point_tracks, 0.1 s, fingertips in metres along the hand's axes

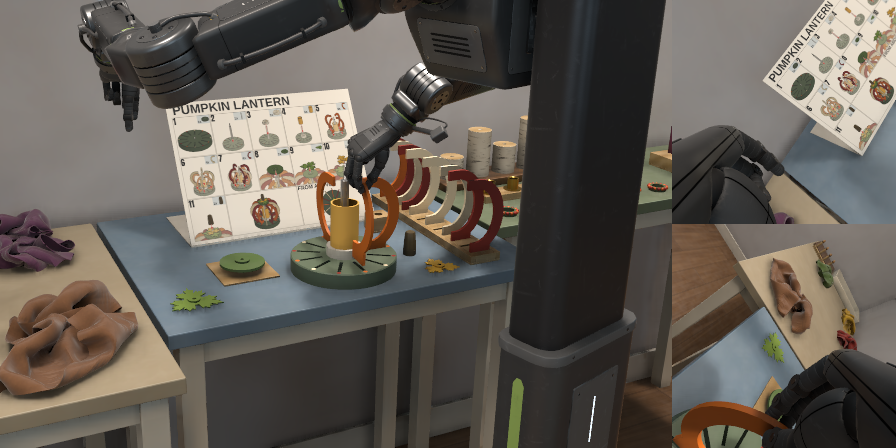R 49 -69 1563, -13 80 59, -90 15 -41, 2, tips 13 32 105, 20 47 105, 6 46 106, -8 36 47, -18 35 43. L -349 -179 1508, -1 94 35, 10 35 -93, 45, tips 13 0 104, 13 -79 105, 6 -37 62, -8 -34 55, -18 -32 50. Base. Camera 1472, 1 -94 -35
0: (373.3, 125.1, 1.493)
1: (368.2, 183.0, 1.567)
2: (357.4, 184.6, 1.559)
3 thumb: (0.013, 0.032, 0.105)
4 index: (0.020, 0.047, 0.105)
5 middle: (0.006, 0.046, 0.106)
6 ring: (-0.008, 0.036, 0.047)
7 little: (-0.018, 0.035, 0.043)
10: (125.6, 47.3, 1.466)
11: (128.3, 122.7, 1.478)
12: (132.8, 113.6, 1.539)
13 thumb: (0.013, 0.000, 0.104)
14 index: (0.013, -0.079, 0.105)
15 middle: (0.006, -0.037, 0.062)
16 ring: (-0.008, -0.034, 0.055)
17 little: (-0.018, -0.032, 0.050)
base: (0.000, 0.000, 0.000)

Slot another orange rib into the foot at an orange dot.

0: (372.9, 126.5, 1.494)
1: (367.4, 184.2, 1.568)
2: (357.4, 185.7, 1.560)
3 thumb: (0.014, 0.045, 0.100)
4 index: (0.019, 0.042, 0.103)
5 middle: (0.005, 0.040, 0.103)
6 ring: (-0.008, 0.035, 0.048)
7 little: (-0.018, 0.035, 0.042)
10: (125.4, 47.4, 1.465)
11: (128.1, 122.9, 1.477)
12: (132.6, 113.6, 1.538)
15 middle: (0.006, -0.037, 0.063)
17 little: (-0.017, -0.032, 0.049)
